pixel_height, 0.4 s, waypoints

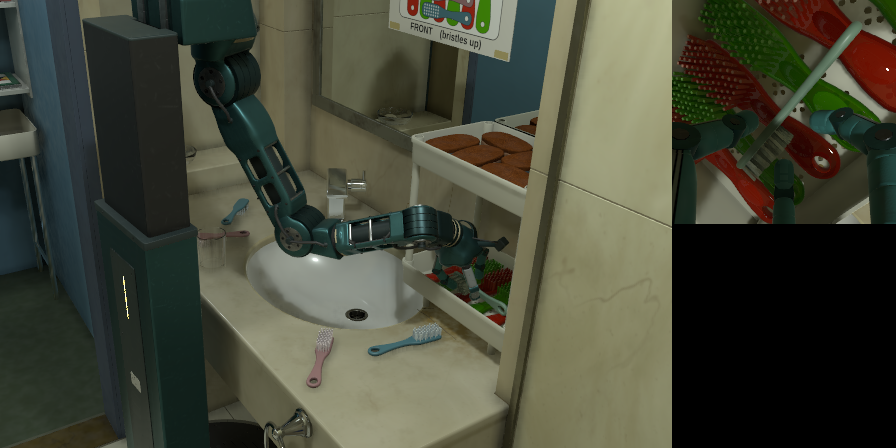R 302 765 1312, 33 91 24, -71 41 -57, 50, tips 0 -33 152, 29 17 152, -28 16 153. Base. Camera 855, 1 43 90, 100 -3 0

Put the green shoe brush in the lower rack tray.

R478272107500500500499t500501500i500500500m500500500 B500500500
